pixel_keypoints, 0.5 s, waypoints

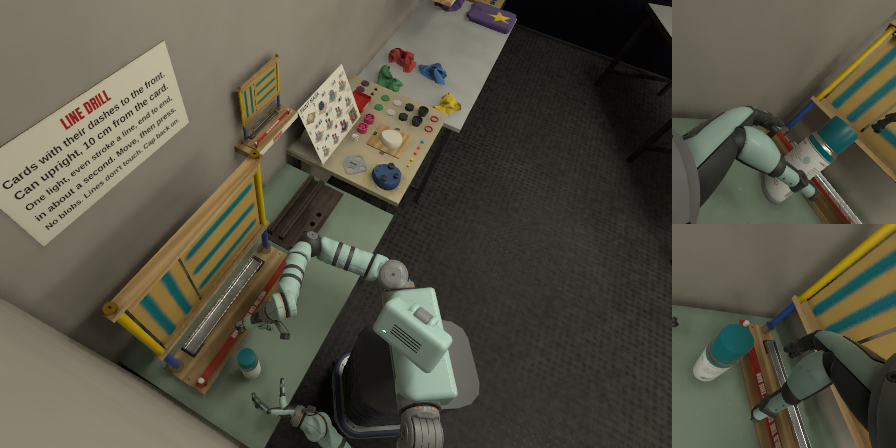R -261 340 1208, -9 52 85, -99 5 -14, 81, tips 13 -9 104, 17 88 105, 3 88 105. L -224 544 1242, -46 -79 40, 88 -35 31, 81, tips 13 11 103, 18 -89 104, 4 -90 105. Base. Camera 1481, 10 -54 -84

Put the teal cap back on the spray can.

R423610522441626520411630521t500500500i500500500m500500500 L446797501446732500418754499t500500500i500500500m500500500 B500500500
